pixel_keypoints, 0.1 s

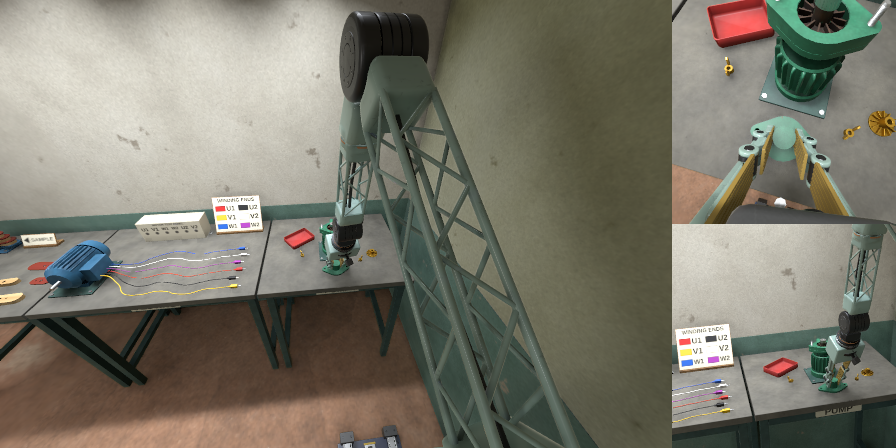R 1 184 1039, -11 50 86, 97 -15 21, 37. Camera 803, 0 -81 -58

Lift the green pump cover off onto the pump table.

R502545504491561502507557505
